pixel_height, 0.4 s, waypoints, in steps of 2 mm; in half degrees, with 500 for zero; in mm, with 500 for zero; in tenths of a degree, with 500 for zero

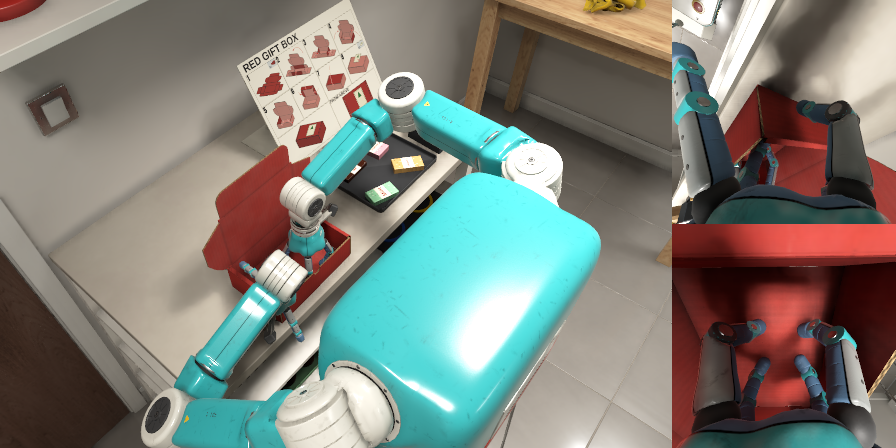R -81 1005 732, 0 100 0, 9 0 -100, 47, tips 0 -35 123, 28 0 124, 0 26 123, -33 0 124. L -153 970 607, -21 92 33, -75 6 -66, 41, tips 0 27 123, 96 0 109, 0 -28 124, -96 0 109. Base. Camera 1901, -1 76 64, 100 2 0

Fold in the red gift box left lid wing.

R308265443500500501499t500501500i498500501m500501500r497500501 L267290485486525498499t500500500i500500500m500501499r500500500 B500500500
